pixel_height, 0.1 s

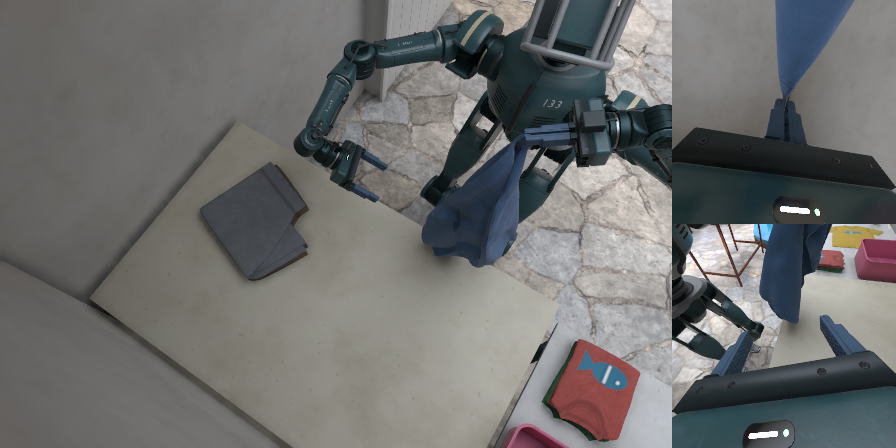R 61 1237 629, 83 47 -30, -25 -18 -95, 95. L 316 832 507, -98 18 4, -4 -1 -100, 3. Base. Camera 1498, -4 92 38, 100 4 0

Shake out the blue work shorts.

R377181257502502487499 L530127667500508501499
